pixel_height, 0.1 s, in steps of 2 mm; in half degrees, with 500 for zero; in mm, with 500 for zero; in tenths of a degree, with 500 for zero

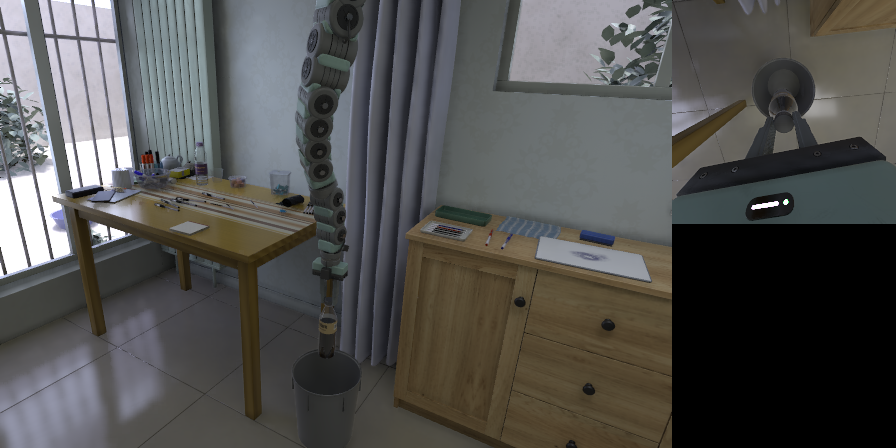R 3 745 1278, 0 100 0, 92 0 -39, 30. Base. Camera 1333, 1 34 94, 100 -4 0

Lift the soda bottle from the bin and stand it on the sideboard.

R328299295500500500470 B500500500
